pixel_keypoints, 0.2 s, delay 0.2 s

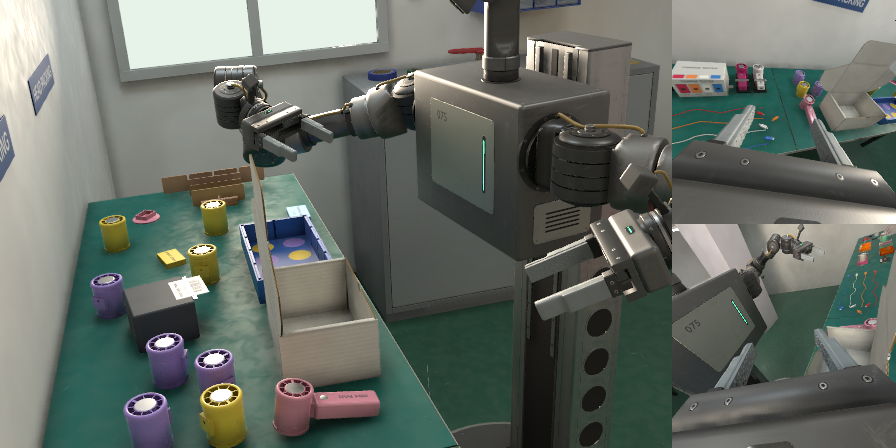R -48 -142 1344, 73 43 -54, -69 42 -59, 81. L 227 70 823, -87 41 27, 11 -38 92, 78. Base. Camera 697, -7 -92 -39

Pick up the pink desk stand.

R411345551459376531423402558 L707554563615613552630678564 B500500500
